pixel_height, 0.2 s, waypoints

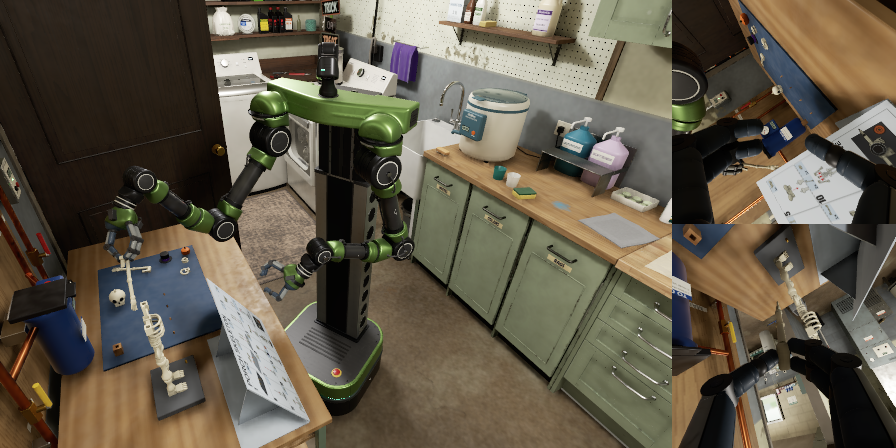R -590 699 863, 26 61 -75, 96 -28 11, 8, tips 0 -13 144, 12 12 146, -12 12 146. L -239 924 1011, -95 29 7, 19 77 -60, 40, tips 0 29 129, 12 -28 131, -12 -28 131. Base. Camera 1069, 1 55 83, 100 -2 0

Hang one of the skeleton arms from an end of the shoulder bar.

R128268377533478539492t500519491i500481491m500482491 L262281145t500500500i500499500m500500500 B500500500
